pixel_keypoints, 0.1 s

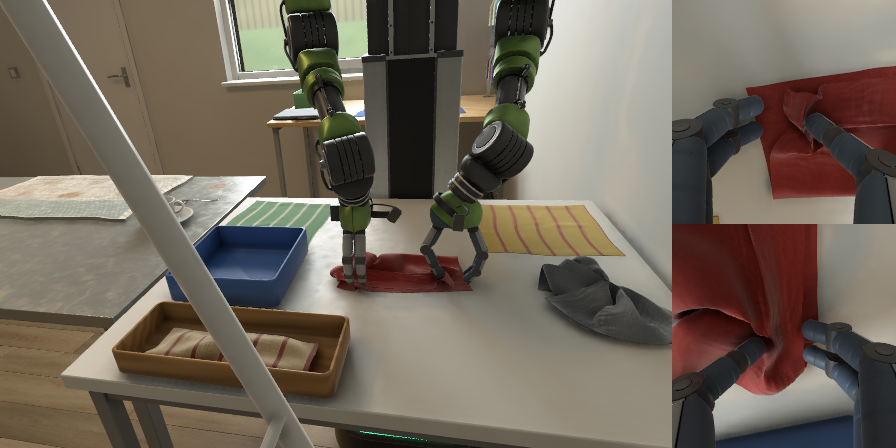R 41 91 812, 5 97 25, -15 26 -96, 30, tips 0 -24 145, 12 23 147, -12 23 146. L 220 89 787, 4 97 26, -95 -4 30, 34, tips 0 27 146, 12 -25 147, -12 -25 146. Base. Camera 451, -7 -90 -42

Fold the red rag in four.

R518479497521561501519577494t500500501i500501500m500500500 L619476498601568500634571498t500500500i500499500m500498500 B500500500
